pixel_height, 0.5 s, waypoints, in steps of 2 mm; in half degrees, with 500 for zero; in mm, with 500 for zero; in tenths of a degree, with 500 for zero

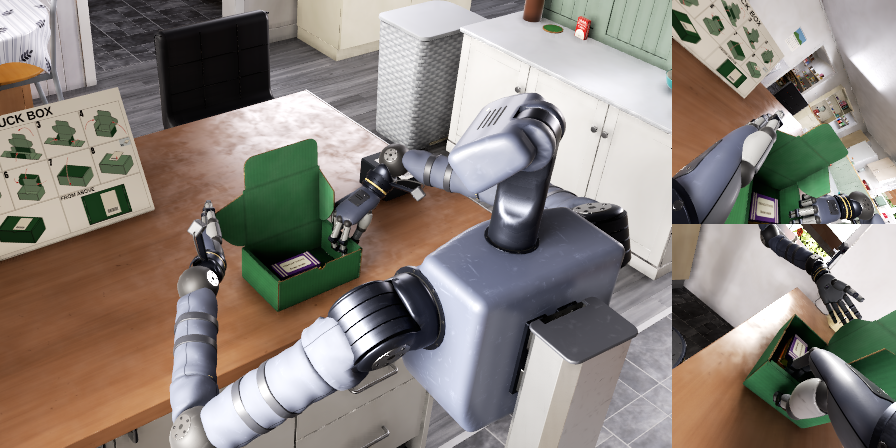R 91 1139 1549, -14 99 -7, -75 -15 -64, 6, tips 17 41 124, 24 62 126, 6 61 124, -10 43 56, -22 42 51. L -123 990 1411, 72 2 69, 69 -17 -71, 29, tips 55 -104 74, 27 -144 97, 4 -153 102, -18 -145 97, -40 -121 88. Base. Camera 2129, 3 57 82, 100 -6 0

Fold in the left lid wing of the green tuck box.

R346247495500500500494t501509497i499495498m500496498r500500500l501500500 L264227569498488502501t500500501i500500500m499500501r500501501l499498497 B500500500
